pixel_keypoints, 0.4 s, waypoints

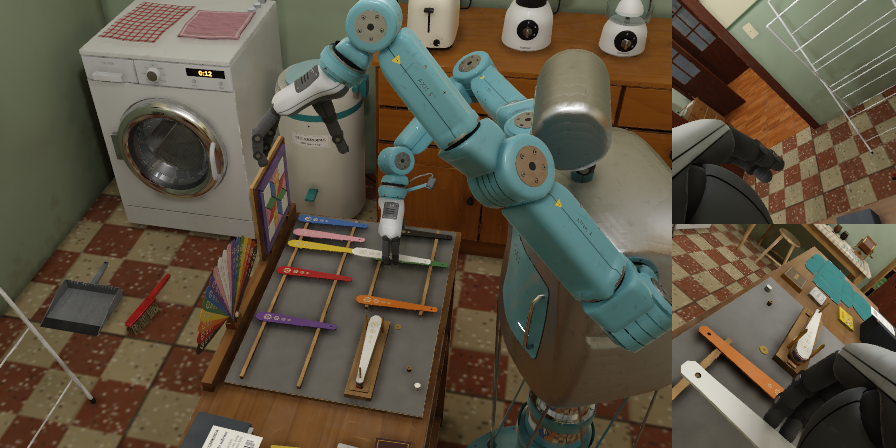R 135 74 1710, 6 79 61, -27 60 -75, 18, tips 15 30 124, 24 63 125, 6 63 125. L -49 -108 1065, 4 77 63, 99 -11 7, 96, tips 15 12 123, 21 -106 124, 4 -106 125. Base. Camera 1225, -4 -77 -63

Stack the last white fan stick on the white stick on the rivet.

R544514457547571456540579464t501505499i500498499m500498499 L460278500 B500500500
